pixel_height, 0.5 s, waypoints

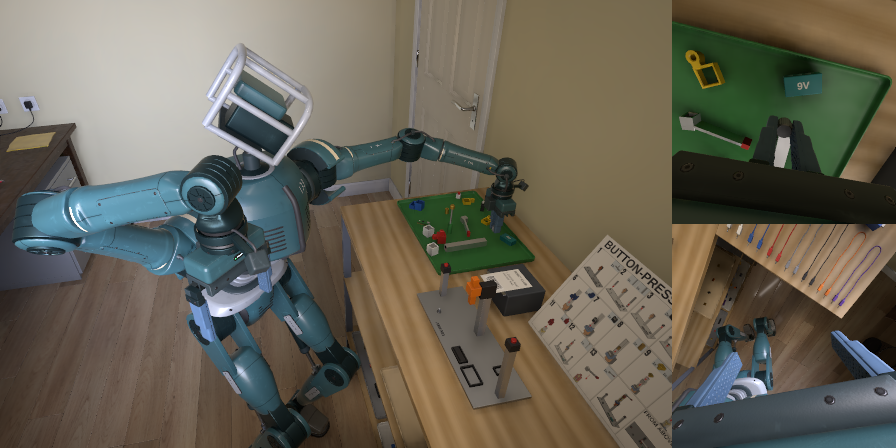R -166 480 501, 0 100 0, -57 0 -82, 110. L 489 856 1229, 0 100 0, 18 0 -98, 17. Base. Camera 916, -2 56 83, 100 4 0

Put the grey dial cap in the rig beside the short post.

R238305437 L463229128500480500483 B500500500
